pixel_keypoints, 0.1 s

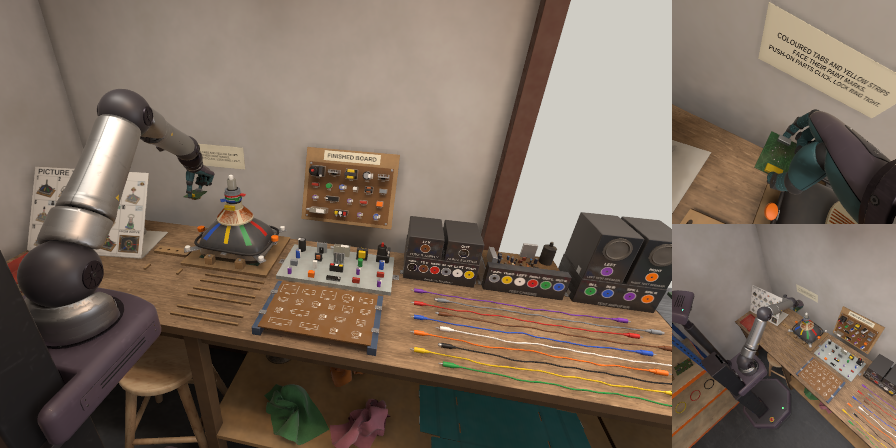R -517 -122 1300, -28 83 49, 19 -45 87, 38, tips 15 10 124, 15 83 125, 6 44 64, -10 41 57, -21 40 52. Base. Camera 708, 3 -89 -46

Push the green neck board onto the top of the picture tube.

R369378456362428462368423453t501521497i502478497m500501498r499501499l500500500 B500500500
